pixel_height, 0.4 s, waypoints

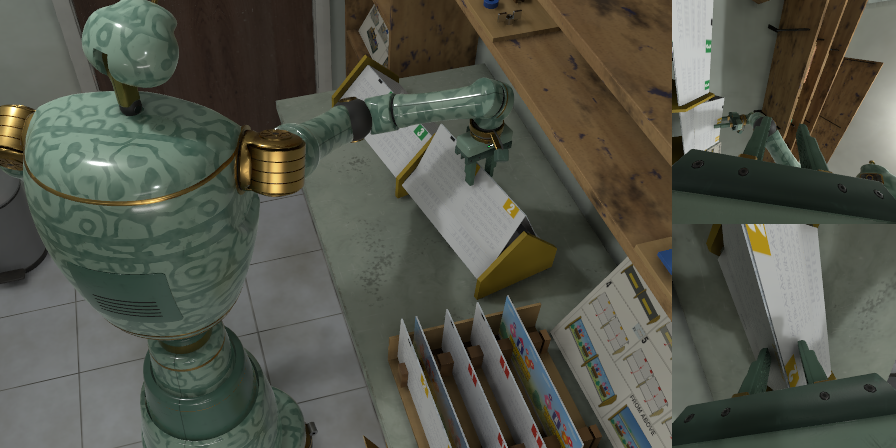R 289 1177 1192, 2 100 0, -89 2 -45, 39. L -260 1205 1346, 75 -64 17, -63 -77 -13, 36. Base. Camera 1357, -1 74 67, 100 2 0

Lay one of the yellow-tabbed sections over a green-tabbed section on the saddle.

R479178167500499500502 L235139152500500500500 B500500501
